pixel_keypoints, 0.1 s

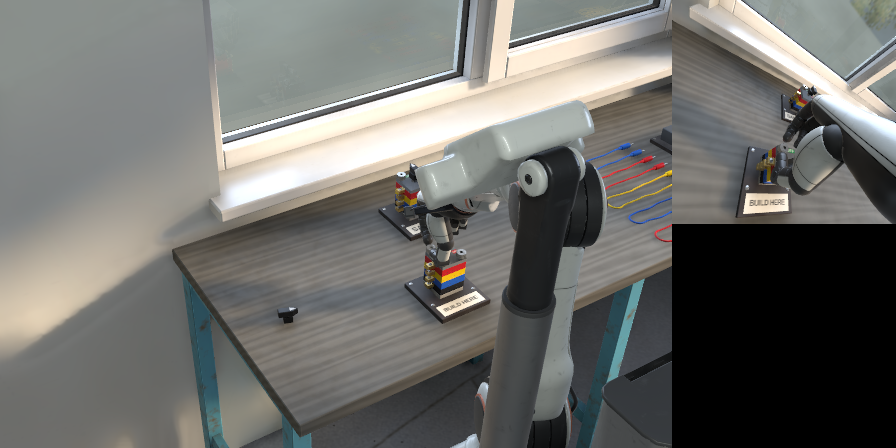R 191 55 1685, 0 78 62, -20 -61 77, 10, tips 24 44 155, 25 90 157, 9 62 105, -14 57 94, -31 55 84. Base. Camera 1128, 0 -81 -59

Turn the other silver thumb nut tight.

R599468500596545502592534498t500505500i500495500m500500499r500501499l500500500 B500500500
